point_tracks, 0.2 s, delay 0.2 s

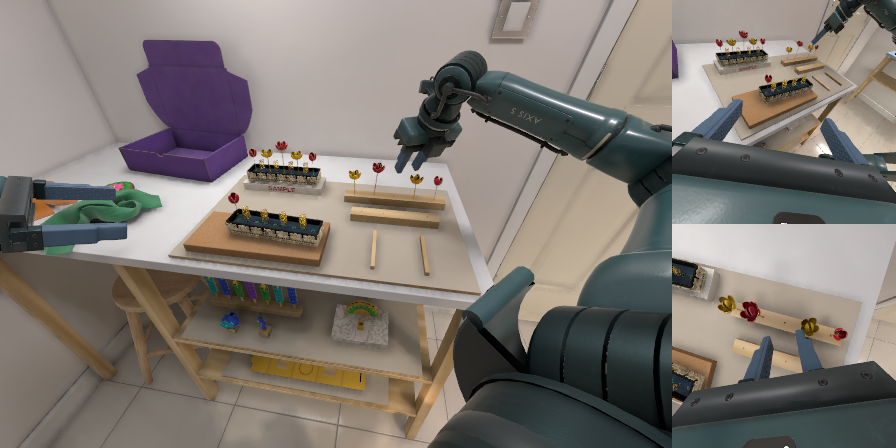R 160 -130 596, -14 45 88, 95 -19 25, 33. L -317 -19 376, 71 -5 70, 63 47 -62, 110. Base. Head -35 37. Camera 1184, 0 -80 -60
0: (432.2, 122.4, 0.490)
1: (396.6, 166.1, 0.590)
2: (417.5, 162.9, 0.603)
10: (-34.7, 210.6, 0.293)
11: (114.7, 232.2, 0.336)
12: (104.0, 191.2, 0.416)
base: (0.000, 0.000, 0.000)
head: (-0.616, 0.644)

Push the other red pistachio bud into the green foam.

0: (464.9, 132.9, 0.520)
1: (427.8, 172.3, 0.623)
2: (448.4, 169.9, 0.632)
10: (-34.5, 210.7, 0.293)
11: (114.9, 232.3, 0.337)
12: (104.1, 191.2, 0.417)
